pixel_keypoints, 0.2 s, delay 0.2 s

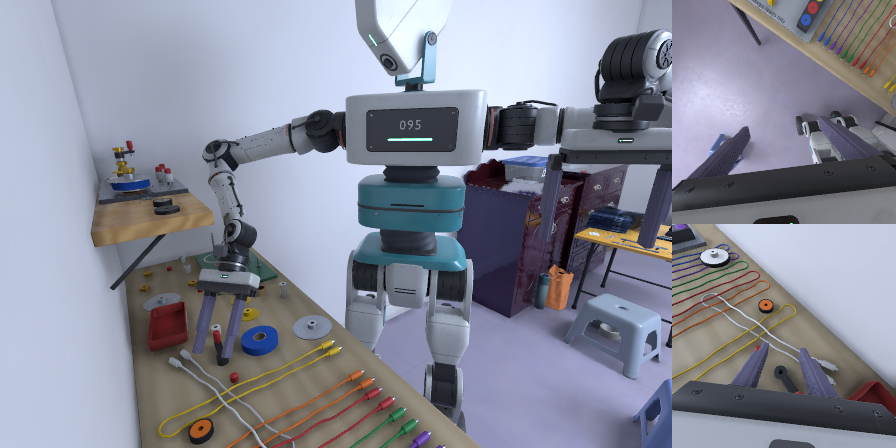R -260 265 684, -12 93 -35, -97 -4 23, 56. L 417 19 523, 3 95 32, -96 -6 27, 128. Base. Camera 515, -3 -95 -32

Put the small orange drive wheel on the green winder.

R394638367387745349356726375 L773405500 B500500500
